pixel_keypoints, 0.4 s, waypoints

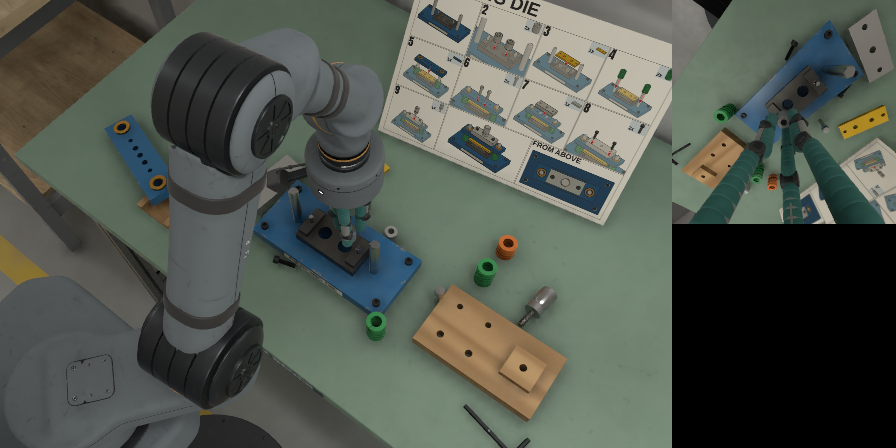R 19 6 979, 4 49 87, -79 -52 33, 21. Camera 970, -4 -48 -88

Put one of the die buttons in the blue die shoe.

R504456534512521534502510527
